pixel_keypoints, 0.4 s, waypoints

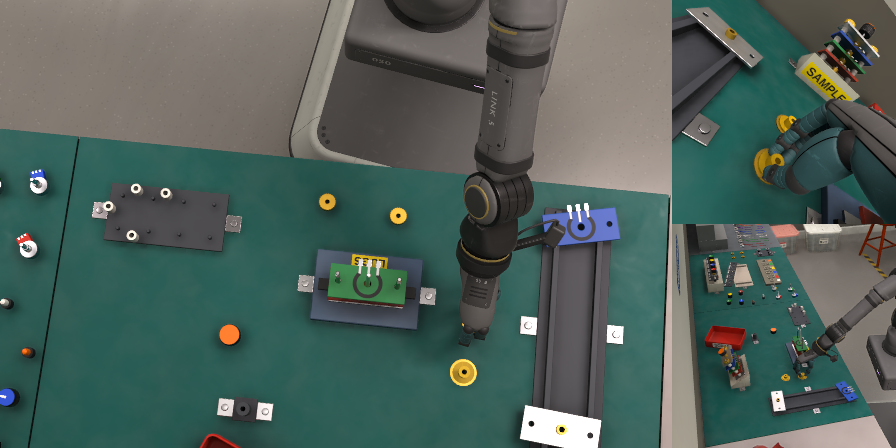R 182 123 1326, 7 30 95, -27 92 -27, 9, tips 11 28 104, 18 49 106, 3 50 104. Base. Camera 1344, -1 -21 -98

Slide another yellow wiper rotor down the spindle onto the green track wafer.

R633586437629610442626634443t502509497i499492497m500499500
